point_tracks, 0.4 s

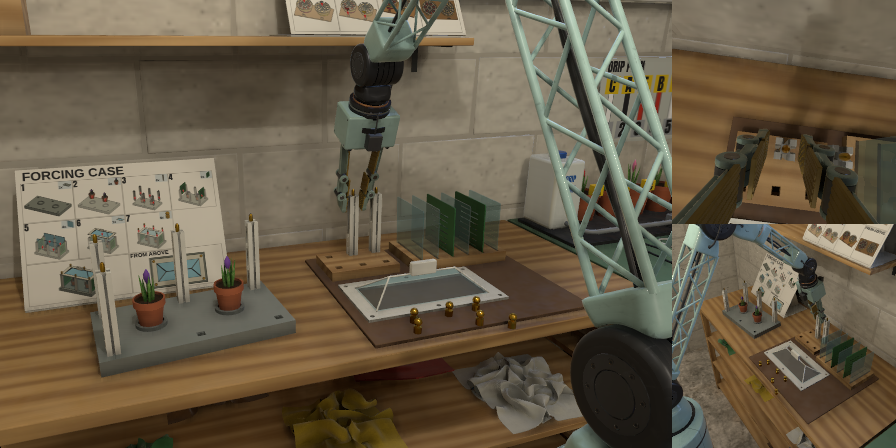R 41 -58 1371, -12 79 60, 94 -10 32, 38. Camera 550, 1 -95 -32
0: (359.6, 155.6, 1.299)
1: (340.7, 199.7, 1.362)
2: (363.2, 197.7, 1.380)

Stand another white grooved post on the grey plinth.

0: (359.6, 155.6, 1.299)
1: (348.2, 199.1, 1.368)
2: (356.0, 198.3, 1.374)
